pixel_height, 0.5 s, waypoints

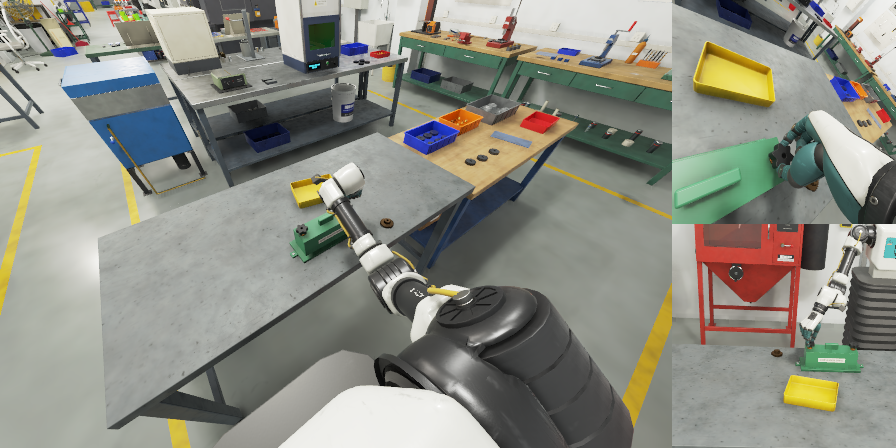R 38 590 639, -1 100 0, 14 0 99, 11, tips 7 28 123, 16 64 125, 6 44 63, -10 43 56, -22 41 51. Base. Head -36 47. Camera 708, 0 74 67, 100 0 0

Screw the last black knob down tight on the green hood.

R346204119500502499513t502488499i500512500m500499503r500499502l501499501 B500500500
